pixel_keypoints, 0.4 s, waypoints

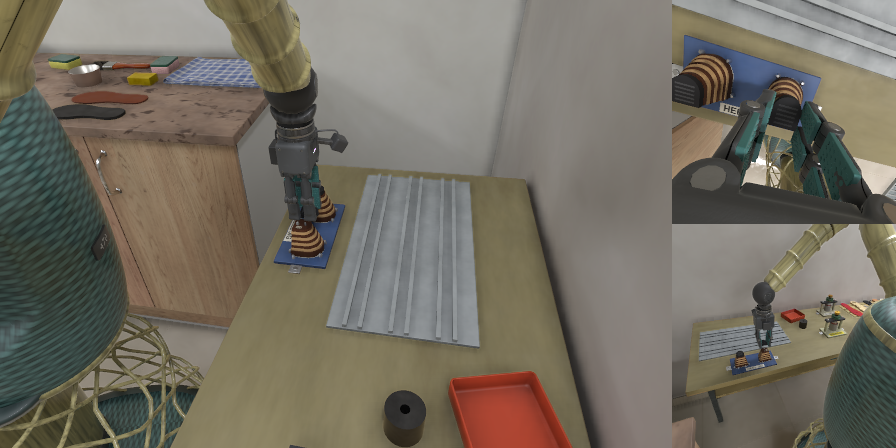R -59 -36 841, 5 79 61, -20 61 -77, 30. Base. Camera 591, -4 -79 -61

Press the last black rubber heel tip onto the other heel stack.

R462387499471462496466481502 B500500500
